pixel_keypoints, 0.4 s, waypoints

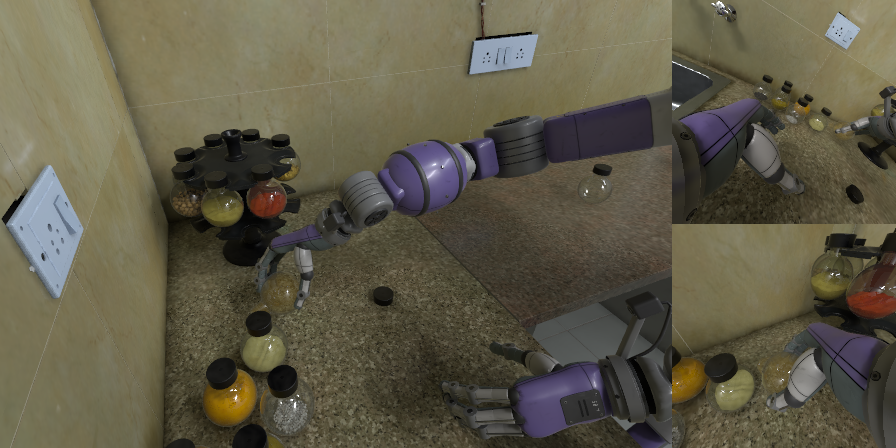R -96 120 652, -24 96 15, -85 -28 45, 65, tips 15 8 124, 21 86 125, 4 89 125, -13 83 122. L 181 189 487, -50 4 86, 80 -37 48, 86, tips 15 4 124, 21 -97 126, 4 -98 125, -12 -98 122. Camera 534, -4 -82 -56

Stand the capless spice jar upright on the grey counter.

R492494489512601503472599453t501518499i500489500m500493500r500498500 L734766500663682502610753498t500500500i500500499m500500500r500500500
